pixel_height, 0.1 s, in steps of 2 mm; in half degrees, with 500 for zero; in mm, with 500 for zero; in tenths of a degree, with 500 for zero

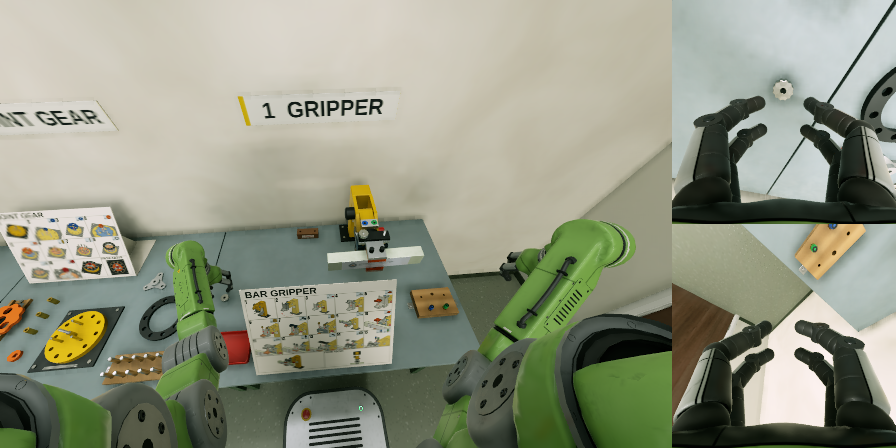R 489 546 286, 24 94 24, -71 0 71, 24, tips 19 -20 147, 18 20 147, -18 20 147, -18 -20 146. L -444 809 377, -3 100 6, -91 0 -42, 42, tips 19 29 146, 18 -29 146, -18 -28 146, -18 29 146. Base. Camera 1611, 0 76 66, 100 0 0

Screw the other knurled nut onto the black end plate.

R520276533500500500501t500500500i500501500m500499500r500501500 L218288399500500500501t500500500i500500500m500501500r500500500 B500500500
